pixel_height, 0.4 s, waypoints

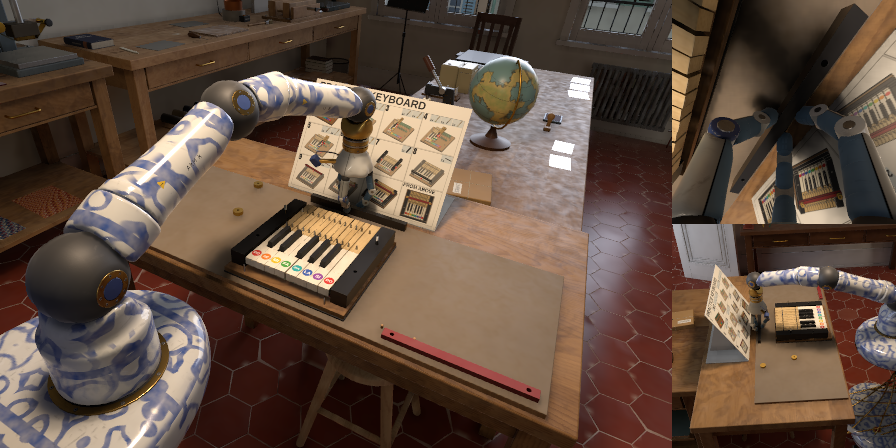R 65 550 932, 0 100 1, 47 0 88, 23, tips 0 -16 148, 18 11 147, -18 11 147. Base. Camera 585, 3 55 84, 100 -5 0

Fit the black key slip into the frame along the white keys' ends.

R349203035500500500482t500518493i494493499m506493498 B500500500
